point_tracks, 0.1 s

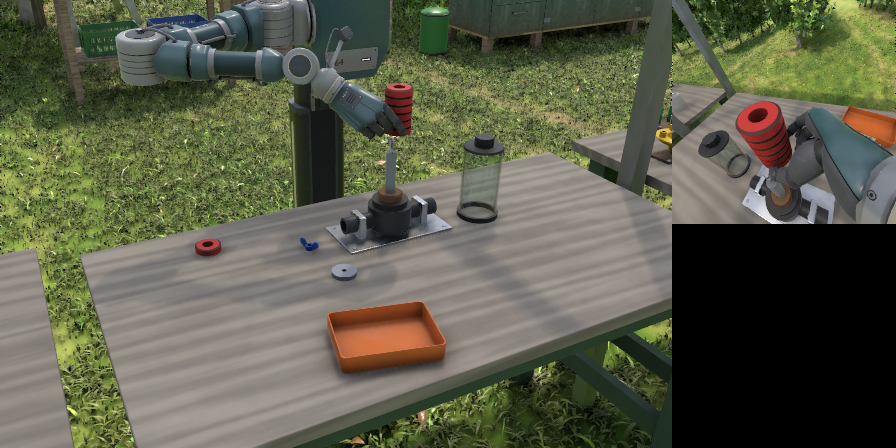R 116 -198 1381, 61 42 67, 54 39 -74, 30, tips 14 15 124, 14 75 125, 6 45 63, -10 43 56, -22 42 51. Base. Camera 738, -1 -88 -47
0: (357.2, 93.5, 1.301)
1: (384.6, 122.5, 1.400)
2: (399.4, 129.5, 1.362)
3: (0.014, 0.015, 0.124)
4: (0.014, 0.075, 0.125)
5: (0.006, 0.045, 0.063)
6: (-0.010, 0.043, 0.056)
7: (-0.022, 0.042, 0.051)
base: (0.000, 0.000, 0.000)

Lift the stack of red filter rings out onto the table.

0: (363.1, 103.4, 1.284)
1: (393.2, 133.2, 1.376)
2: (403.6, 138.5, 1.350)
3: (0.017, 0.039, 0.119)
4: (0.018, 0.052, 0.119)
5: (0.007, 0.045, 0.063)
6: (-0.010, 0.044, 0.055)
7: (-0.021, 0.041, 0.051)
